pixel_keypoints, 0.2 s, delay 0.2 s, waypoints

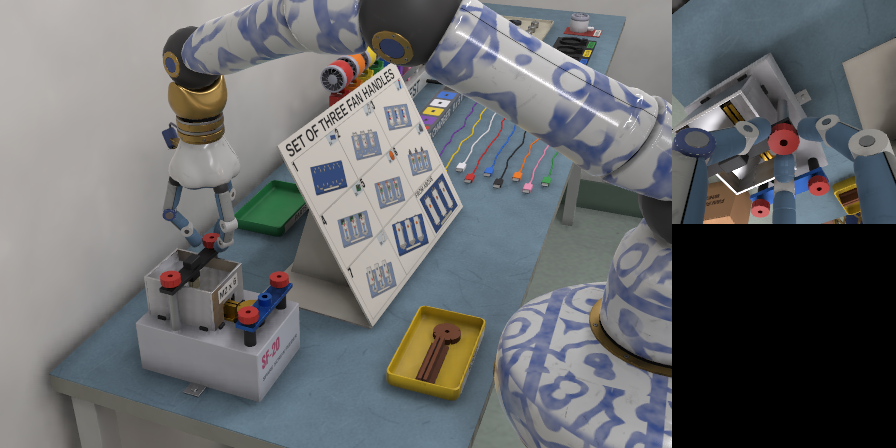R -170 16 1102, 1 87 50, 99 -8 12, 26, tips 0 -21 146, 18 11 147, -18 11 146. Base. Camera 714, 0 -87 -49

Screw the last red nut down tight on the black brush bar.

R368397500365529484385504515t500499499i501500500m499501499 B500500500
